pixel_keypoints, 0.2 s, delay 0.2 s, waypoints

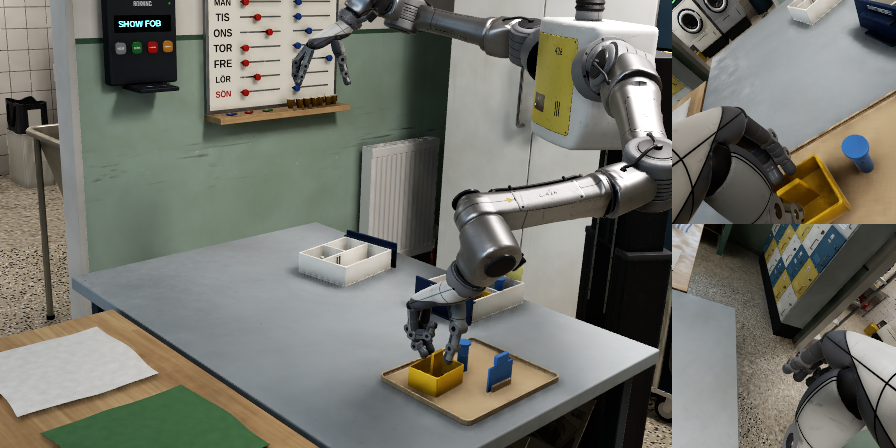R -32 -355 2053, -3 95 30, -99 2 -15, 104, tips 9 -10 133, 25 112 135, 7 113 135, -11 113 131. L 170 214 1394, 2 97 25, 73 16 -66, 28, tips 15 -29 134, 26 -73 135, 7 -72 135, -11 -43 71. Base. Camera 676, 3 -96 -29

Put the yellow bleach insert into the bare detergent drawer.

R487211500511285500462284500 L601590501613698500587686502t500499500i500500500m501500500r500500500 B500500500
